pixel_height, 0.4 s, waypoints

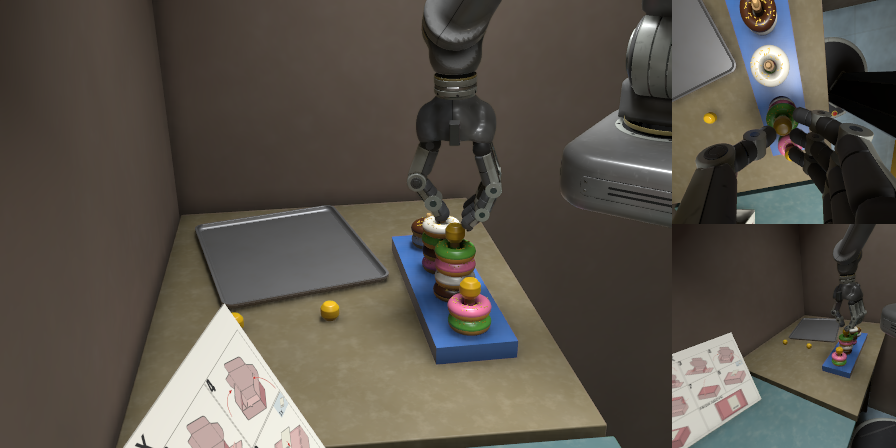R 165 450 1063, 4 100 1, 99 -3 -17, 17, tips 0 -22 176, 30 20 178, 0 18 178, -30 18 178. Camera 629, -1 40 91, 100 3 0

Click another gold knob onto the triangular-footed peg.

R455209175500500501511t500496500i500505500m500506499r500506500
